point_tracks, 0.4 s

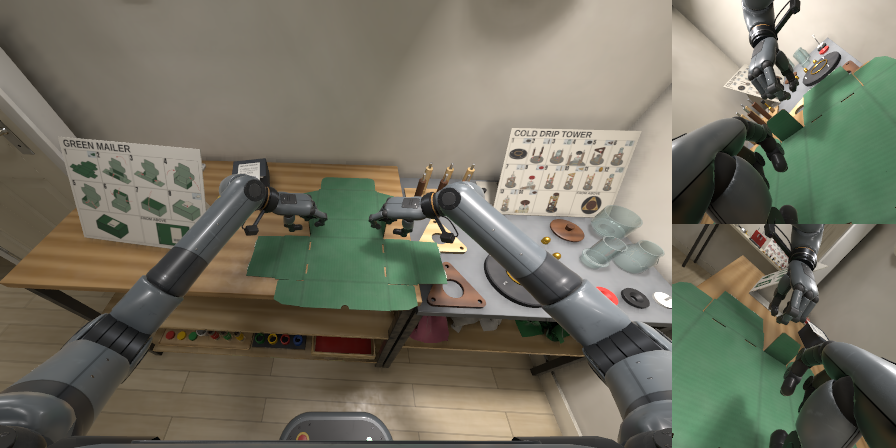R 140 15 713, -21 51 83, -92 -40 2, 20, tips 18 21 108, 26 71 109, 6 44 75, -13 40 66. L -76 6 720, 21 52 83, -95 31 5, 19, tips 17 -21 108, 26 -71 109, 6 -44 75, -13 -40 67. Base. Head 0 49. Camera 1433, 0 -66 -75
0: (403.4, 203.5, 0.613)
1: (391.6, 231.1, 0.713)
2: (378.4, 225.4, 0.713)
3: (0.018, 0.021, 0.108)
4: (0.026, 0.071, 0.109)
5: (0.006, 0.044, 0.075)
6: (-0.013, 0.040, 0.066)
10: (293.6, 199.9, 0.620)
11: (301.8, 227.2, 0.721)
12: (314.9, 222.8, 0.719)
13: (0.017, -0.021, 0.108)
14: (0.026, -0.071, 0.109)
15: (0.006, -0.044, 0.075)
16: (-0.013, -0.040, 0.067)
base: (0.000, 0.000, 0.000)
head: (0.001, 0.850)

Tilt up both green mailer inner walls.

0: (435.2, 218.2, 0.615)
1: (423.7, 248.7, 0.705)
2: (407.6, 242.4, 0.710)
3: (0.018, 0.017, 0.108)
4: (0.027, 0.076, 0.109)
5: (0.006, 0.043, 0.075)
10: (262.2, 212.1, 0.627)
11: (269.4, 242.1, 0.718)
12: (285.4, 237.2, 0.721)
13: (0.017, -0.016, 0.108)
14: (0.026, -0.076, 0.109)
15: (0.006, -0.044, 0.074)
16: (-0.013, -0.040, 0.066)
